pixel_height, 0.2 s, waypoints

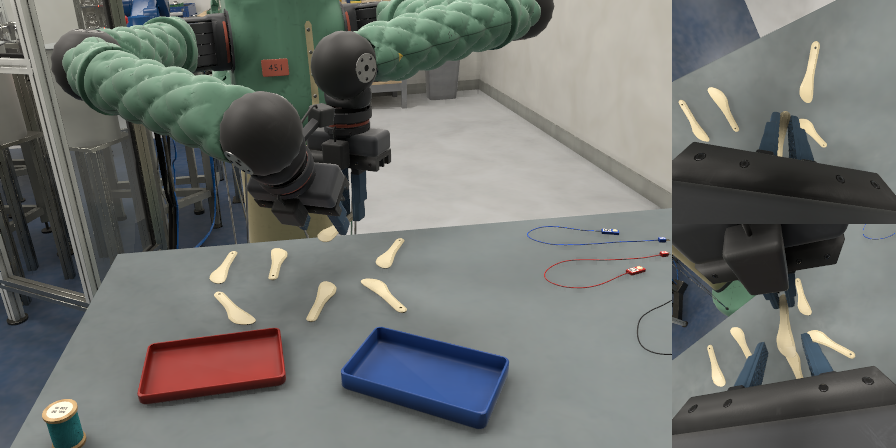R -36 327 751, 25 77 59, 92 0 -39, 48. L 5 340 820, 0 100 0, 86 0 -51, 13. Camera 430, -2 40 92, 100 5 0

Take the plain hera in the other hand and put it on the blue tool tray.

R326226091500500500500 L350209091500500500487
